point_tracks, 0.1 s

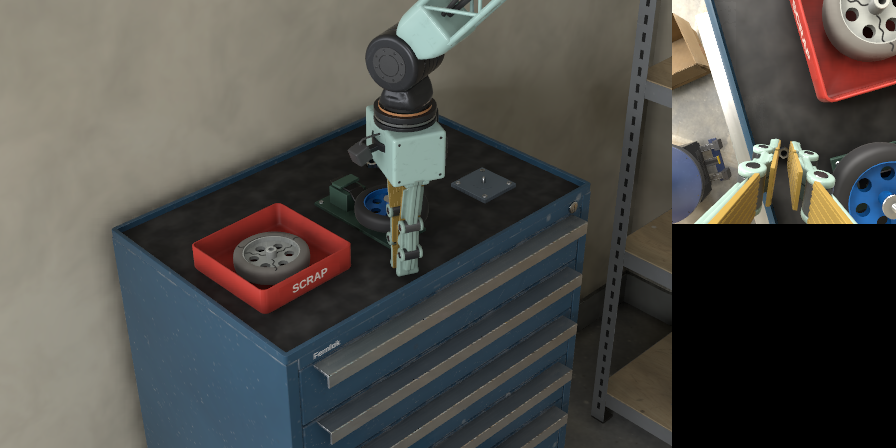R 105 51 1724, 3 84 54, -31 -50 81, 12. Camera 1001, -3 -84 -54
0: (403.7, 189.0, 1.660)
1: (407.2, 261.5, 1.711)
2: (399.7, 250.5, 1.737)

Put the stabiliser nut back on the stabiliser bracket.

0: (403.4, 172.2, 1.646)
1: (405.6, 243.7, 1.702)
2: (400.6, 237.0, 1.718)
